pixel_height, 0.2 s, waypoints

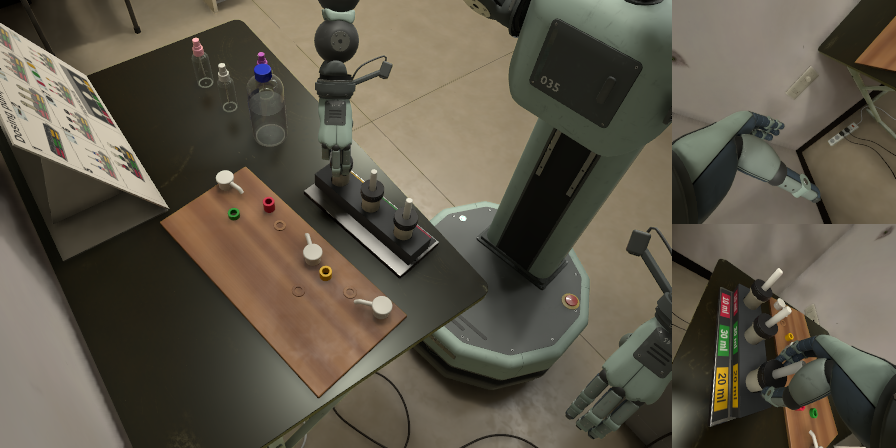R 18 727 626, 0 100 1, -3 1 -100, 34, tips 12 16 105, 20 62 105, 5 62 105, -8 35 49. L 310 611 194, 0 100 0, 73 0 69, 81, tips 13 10 103, 18 -89 104, 3 -89 105, -11 -90 102. Base. Camera 827, 1 83 56, 100 -1 0

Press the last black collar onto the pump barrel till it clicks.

R339161096500500500485t500507499i499496500m500498500r500500500 L599385215 B500500500
